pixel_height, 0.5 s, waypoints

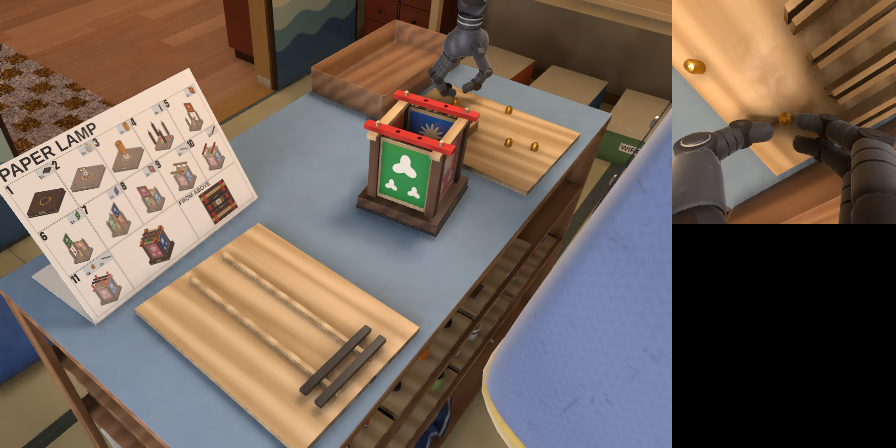R 320 746 1322, 0 100 0, -98 0 -21, 23, tips 0 -23 159, 15 22 160, -15 22 160. Base. Camera 797, 0 68 74, 100 0 0

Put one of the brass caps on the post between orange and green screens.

R455104013501500499499t500500499i500500500m500500500 B500500500
